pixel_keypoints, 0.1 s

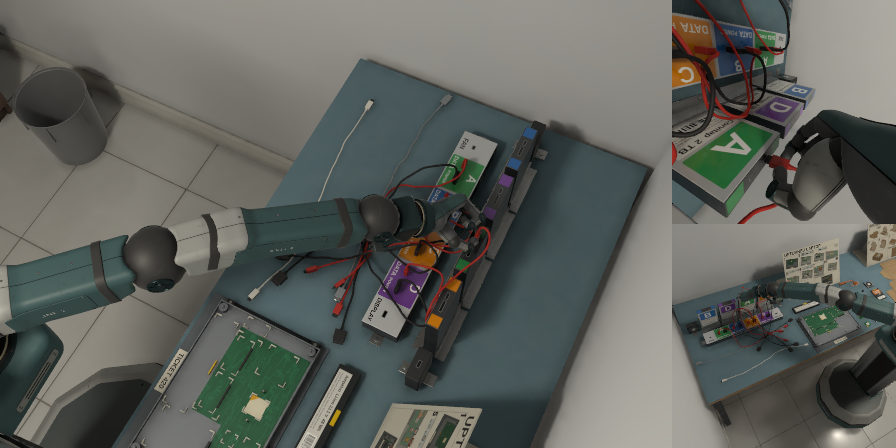R 263 26 1380, 76 58 29, 42 -78 46, 3, tips 18 34 106, 19 58 108, 6 45 63. Base. Camera 1431, -7 -44 -89

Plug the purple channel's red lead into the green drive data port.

R596461501643525502646514500t501506498i501494497m500500500 B500500500
